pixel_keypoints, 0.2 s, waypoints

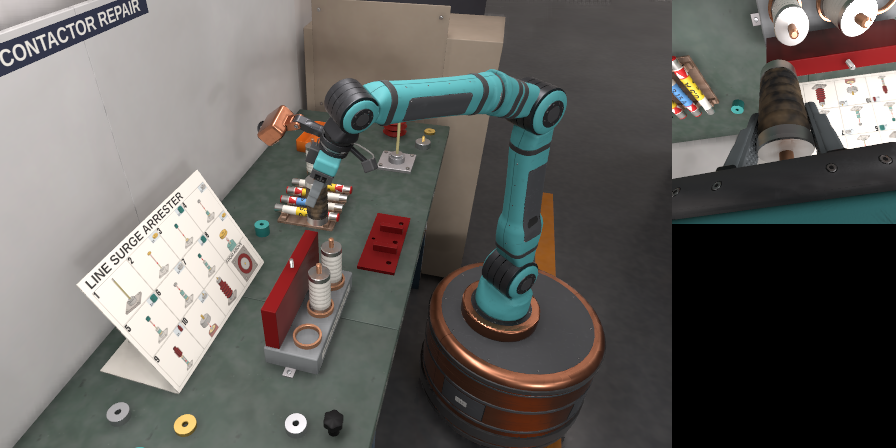R -48 -66 1090, -35 71 61, -18 58 -79, 48. Camera 878, -1 -80 -60

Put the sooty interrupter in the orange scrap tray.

R498371556484425549477443559
